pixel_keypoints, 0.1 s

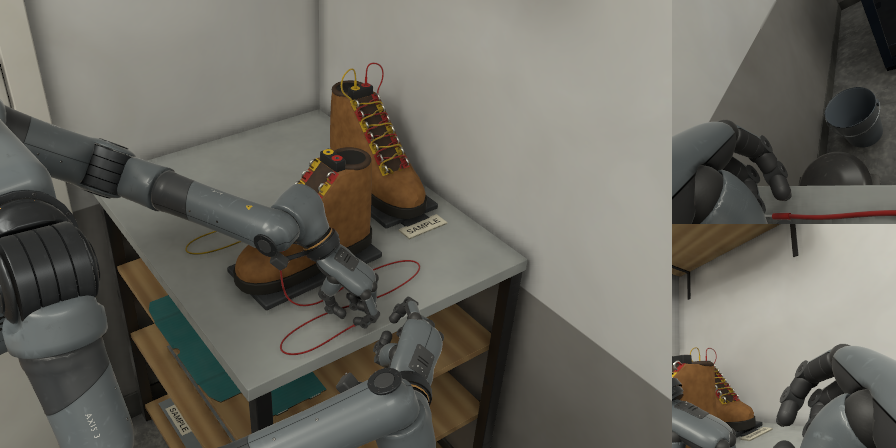R 83 158 1200, -29 -10 95, 61 -78 10, 3, tips 18 33 107, 25 60 109, 6 44 75, -13 40 67. L 26 167 1373, -1 82 57, -94 -21 28, 6, tips 17 -30 108, 25 -62 109, 6 -44 75, -13 -40 67. Base. Camera 951, 0 -81 -58

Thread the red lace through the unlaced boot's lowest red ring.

R584682500549661500558643500t500500500i500500500m500500500r500500500 L522563506515641505526646506t499500500i500500500m500500500r500501500 B500500500
